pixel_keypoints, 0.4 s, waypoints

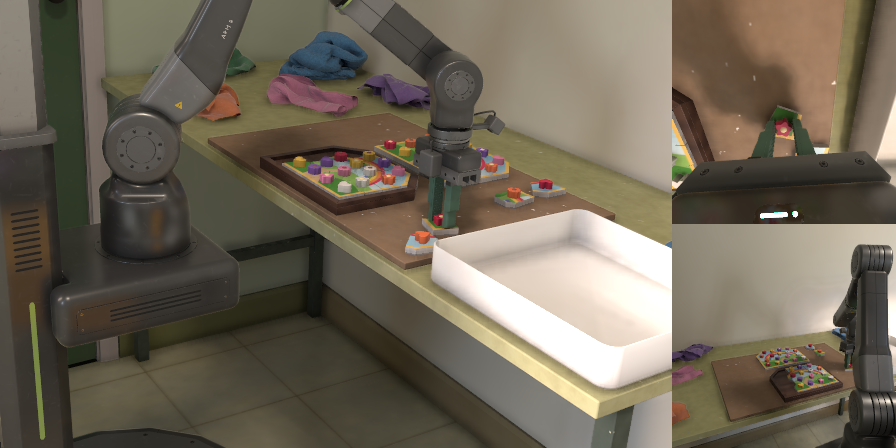R 171 -13 1611, -5 93 38, 56 34 -76, 25. Base. Camera 632, 4 -92 -38

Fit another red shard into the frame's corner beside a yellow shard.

R612368497598470494611480500 B500500500
